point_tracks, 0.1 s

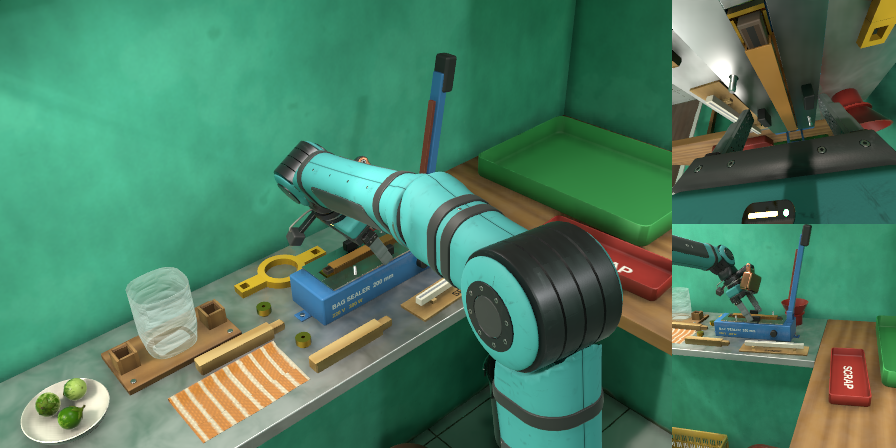R 56 39 1309, 46 54 71, -61 -39 69, 91. Camera 1656, -7 -84 -53
0: (335.4, 208.0, 1.224)
1: (385.9, 257.1, 1.270)
2: (346.8, 232.2, 1.347)

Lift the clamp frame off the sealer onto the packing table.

0: (335.1, 207.9, 1.224)
1: (381.0, 254.0, 1.279)
2: (350.7, 234.8, 1.338)
